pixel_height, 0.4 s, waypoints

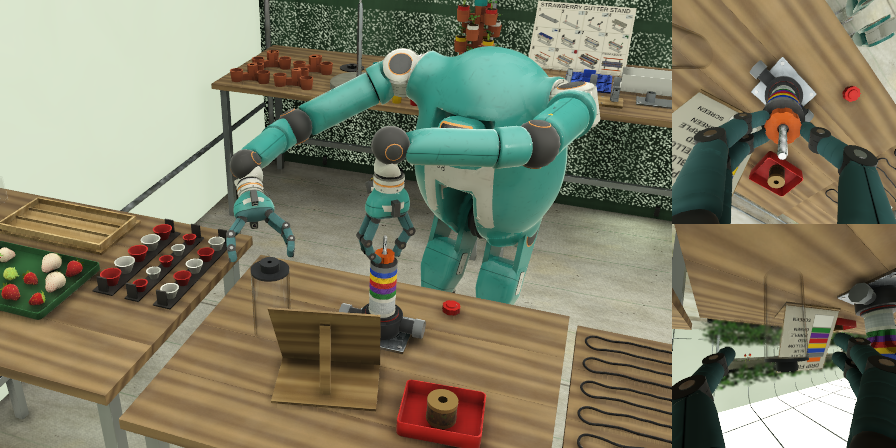R -156 827 1360, 21 50 -84, 97 1 25, 109, tips 0 -64 146, 12 63 147, -12 63 147. L 104 773 1273, -1 100 0, 93 0 38, 31, tips 0 25 145, 12 -24 147, -12 -22 146. Base. Camera 975, 0 49 87, 100 -1 0

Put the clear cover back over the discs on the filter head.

R261251148500500500499t500500500i500500500m500500500 L384251202500449500514t500508500i500492500m500491500 B500500500
